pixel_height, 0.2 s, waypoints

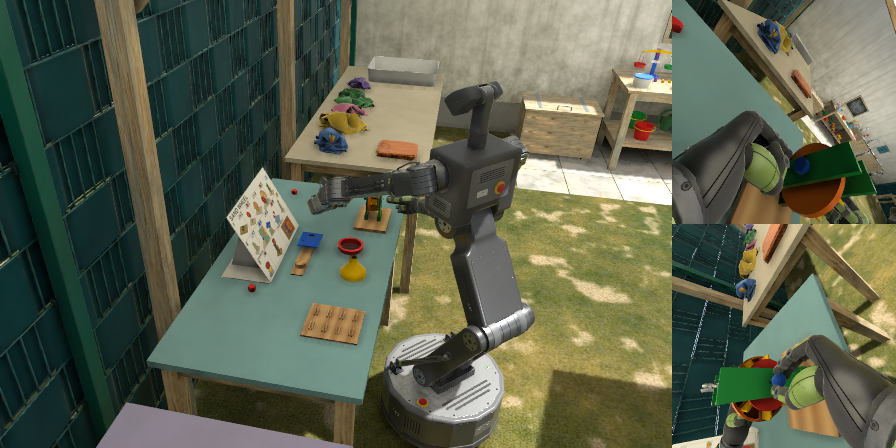R 258 1166 2136, -98 0 20, 17 50 85, 14, tips 15 28 125, 24 56 126, 6 58 125, -10 43 56, -22 42 52. L 110 1167 2162, 97 11 22, 24 -23 -94, 0, tips 21 -44 80, 17 -48 124, 6 -44 75, -10 -40 67, -22 -38 60. Base. Camera 1282, 1 52 86, 100 -2 0

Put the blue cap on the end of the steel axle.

R389199116500501500486t502511498i499494498m500495498r500500500l500500500 L355195115t500500500i500500500m500500501r500500500l500500501 B500500500
